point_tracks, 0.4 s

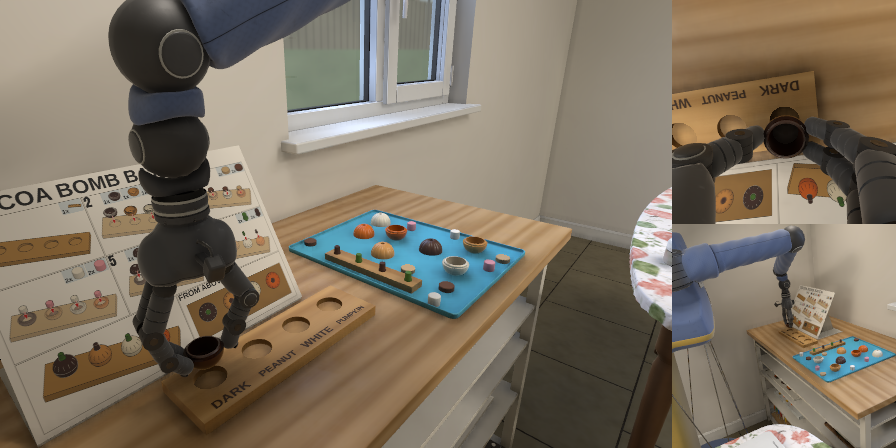R -171 156 546, 2 92 38, -81 24 -53, 43, tips 0 -33 177, 15 32 178, -15 33 178. Base. Camera 415, -1 -93 -37
0: (189.9, 260.8, 0.500)
1: (226.7, 333.9, 0.562)
2: (179.4, 352.5, 0.529)
3: (0.000, -0.033, 0.177)
4: (0.015, 0.032, 0.178)
5: (-0.015, 0.033, 0.178)
base: (0.000, 0.000, 0.000)

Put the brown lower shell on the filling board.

0: (196.1, 281.1, 0.508)
1: (226.8, 353.0, 0.567)
2: (191.3, 368.0, 0.541)
3: (0.000, -0.031, 0.176)
4: (0.015, 0.030, 0.178)
5: (-0.015, 0.030, 0.178)
